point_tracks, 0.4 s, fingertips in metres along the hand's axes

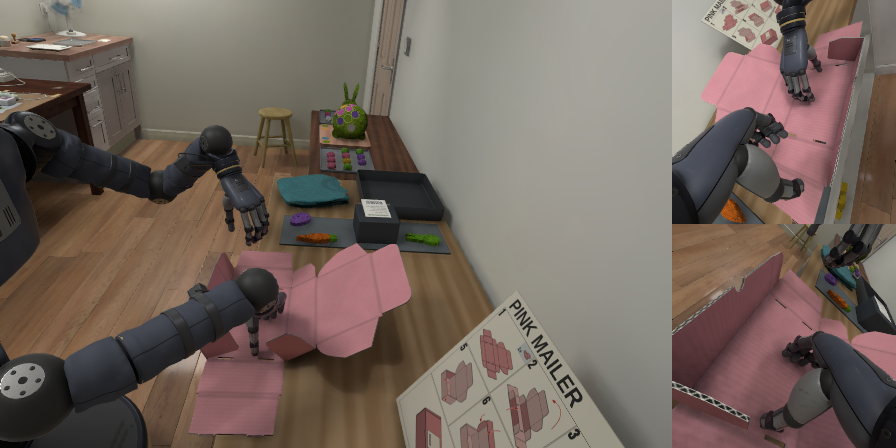R -162 222 860, -7 86 50, -3 -51 86, 82, tips 15 -3 124, 21 95 125, 4 93 124, -13 96 122, -27 96 107. L -227 22 983, -8 87 49, -73 -39 56, 60, tips 15 -9 125, 21 -85 126, 4 -85 126, -12 -85 122, -27 -87 109. Base. Camera 1428, 8 -86 -50
0: (255.7, 284.4, 0.800)
1: (253.8, 348.5, 0.816)
2: (260.1, 312.7, 0.904)
3 thumb: (0.015, -0.003, 0.124)
4 index: (0.021, 0.095, 0.125)
5 middle: (0.004, 0.093, 0.124)
6 ring: (-0.013, 0.096, 0.122)
7 little: (-0.027, 0.096, 0.107)
10: (238.1, 186.2, 0.924)
11: (230.0, 225.5, 1.006)
12: (250.2, 238.9, 0.960)
13 thumb: (0.015, -0.009, 0.125)
14 index: (0.021, -0.085, 0.126)
15 middle: (0.004, -0.085, 0.126)
16 ring: (-0.012, -0.085, 0.122)
17 little: (-0.027, -0.087, 0.109)
base: (0.000, 0.000, 0.000)

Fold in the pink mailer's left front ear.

0: (256.4, 290.7, 0.808)
1: (253.3, 355.0, 0.820)
2: (259.8, 319.3, 0.911)
3 thumb: (0.016, -0.001, 0.124)
4 index: (0.021, 0.096, 0.125)
5 middle: (0.004, 0.099, 0.127)
7 little: (-0.028, 0.096, 0.106)
10: (230.9, 187.2, 0.949)
11: (222.0, 231.4, 1.011)
12: (244.2, 239.0, 0.975)
13 thumb: (0.015, -0.013, 0.125)
14 index: (0.021, -0.083, 0.126)
15 middle: (0.004, -0.083, 0.126)
16 ring: (-0.012, -0.083, 0.122)
17 little: (-0.027, -0.086, 0.109)
